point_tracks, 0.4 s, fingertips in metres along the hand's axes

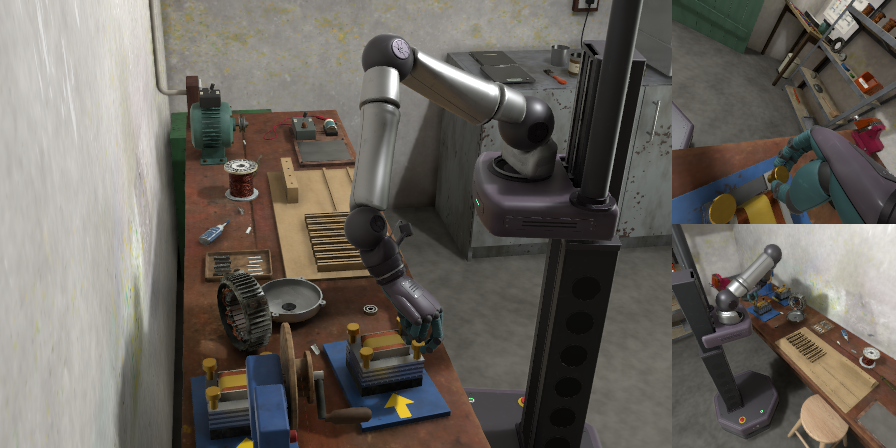R 151 216 1506, -2 89 46, 83 27 -49, 15, tips 15 30 124, 24 60 125, 7 61 125, -10 41 58, -22 40 53. Base. Camera 994, 2 -89 -46
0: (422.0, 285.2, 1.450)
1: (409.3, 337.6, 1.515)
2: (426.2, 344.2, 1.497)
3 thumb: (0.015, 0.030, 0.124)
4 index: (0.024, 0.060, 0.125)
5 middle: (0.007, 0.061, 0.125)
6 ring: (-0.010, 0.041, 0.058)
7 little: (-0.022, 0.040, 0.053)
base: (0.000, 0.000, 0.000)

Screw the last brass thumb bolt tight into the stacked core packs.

0: (421.9, 284.9, 1.450)
1: (414.5, 338.0, 1.513)
2: (420.8, 343.7, 1.498)
3 thumb: (0.019, 0.064, 0.108)
4 index: (0.021, 0.043, 0.118)
5 middle: (0.005, 0.044, 0.116)
6 ring: (-0.010, 0.043, 0.056)
7 little: (-0.022, 0.041, 0.051)
